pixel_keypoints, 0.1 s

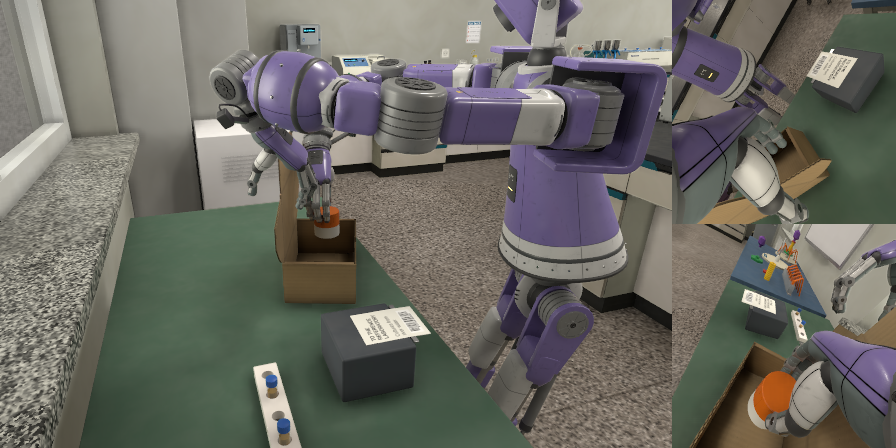R -22 -28 1080, 9 93 35, -11 36 -93, 49, tips 15 16 124, 21 81 125, 4 79 125, -12 74 122. L -109 -53 894, -26 77 58, -96 -24 -12, 74, tips 15 -2 125, 21 -91 125, 4 -92 125, -12 -92 122. Base. Camera 1455, -1 -92 -39

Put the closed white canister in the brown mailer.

R484407503491478496488491510t502531492i500480497m501489497r500500500 L454372500417448501463465500t501501500i500503500m500501500r500501500 B500500500
